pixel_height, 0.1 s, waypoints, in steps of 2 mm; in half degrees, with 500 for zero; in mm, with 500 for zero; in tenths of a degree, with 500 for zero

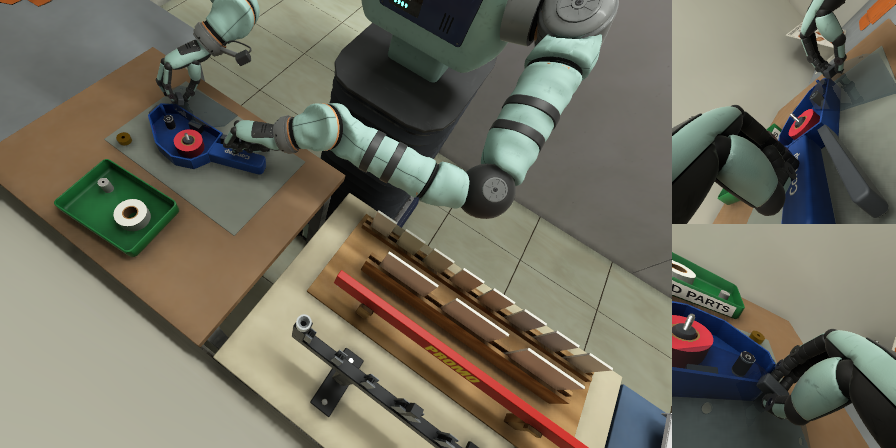R -245 590 562, -20 92 -33, -89 -32 -34, 11, tips 13 28 104, 19 51 105, 5 51 105. L -113 591 437, -43 90 2, 90 43 -5, 0, tips 18 -37 68, 14 -42 105, 5 -37 63. Base. Camera 1483, 12 89 44, 99 -14 0

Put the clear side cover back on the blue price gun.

R178096446501500498489t502521491i498488496m499490495 L236154440500500498500t500500500i501507498m500500500 B499500500
